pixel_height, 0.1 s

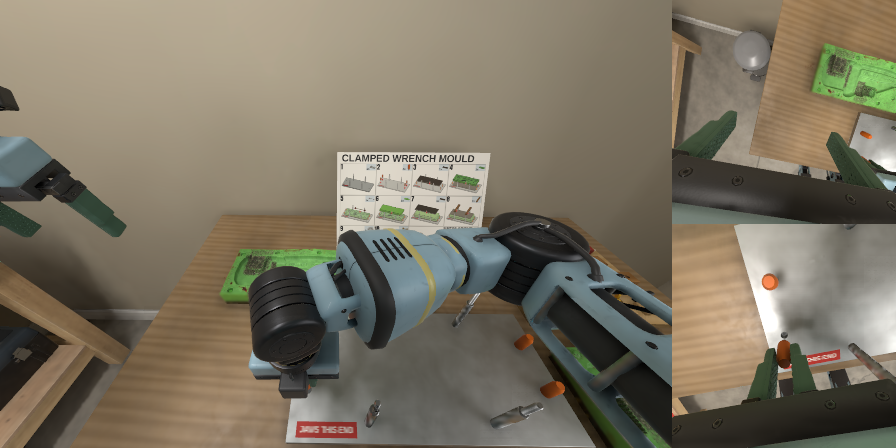R -51 427 118, 0 100 0, 100 0 1, 16. L -363 199 231, 0 98 22, 100 0 1, 110. Base. Head 0 40. Camera 512, 0 64 77, 100 0 0

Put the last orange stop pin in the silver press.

R304380068500500500484 L068226313
